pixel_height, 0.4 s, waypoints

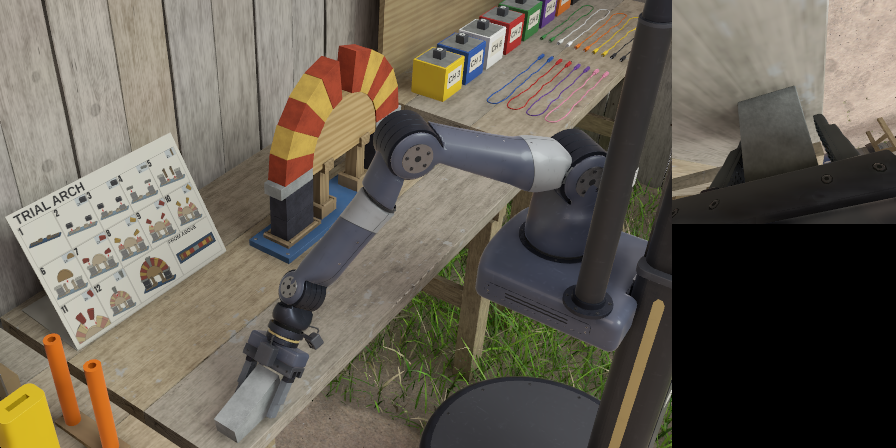R -138 1176 1049, -38 77 -52, 81 0 -59, 69. Base. Camera 1197, 0 59 81, 100 -1 0

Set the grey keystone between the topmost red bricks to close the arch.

R255402019500500500500 B500500500
